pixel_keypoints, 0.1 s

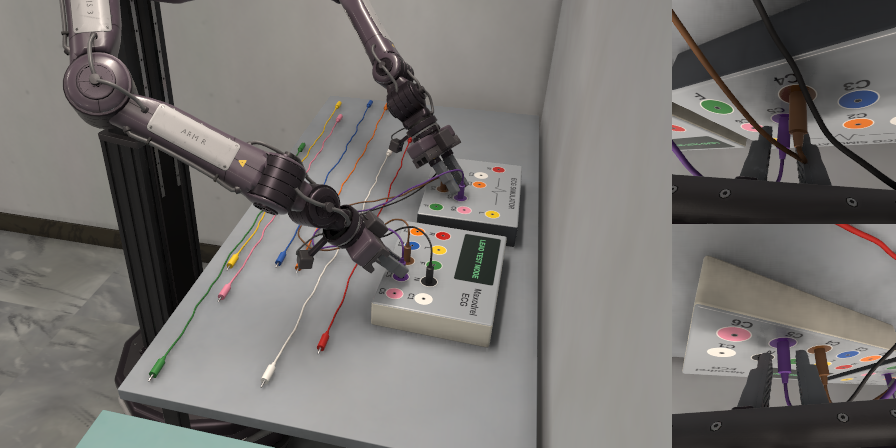R 105 71 1139, 68 48 56, -30 -51 81, 22. L 256 -81 1376, 52 85 -2, 68 -40 61, 22. Base. Camera 751, 0 -84 -54

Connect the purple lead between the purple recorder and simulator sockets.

R511503494562563493553543494 L587352495624419498610431495 B500500500
